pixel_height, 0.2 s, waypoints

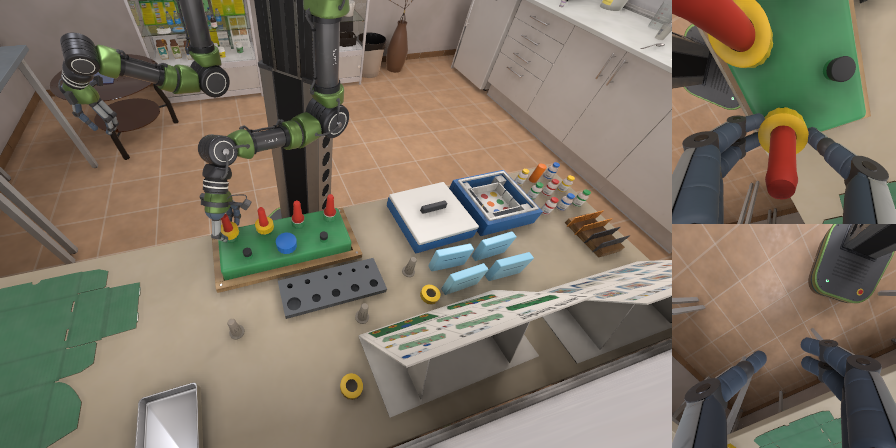R -712 602 855, 0 100 0, 99 0 -14, 37, tips 0 -28 146, 12 27 147, -12 26 147. L -278 713 549, 1 100 1, -17 1 -98, 43, tips 0 31 145, 12 -29 146, -12 -30 146. Base. Camera 814, 3 78 63, 100 -4 0

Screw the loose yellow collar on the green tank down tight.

R101126212500500500501t500499500i500500500m500500500 L227228102498547501485t500483495i500513497m500513497 B500500500
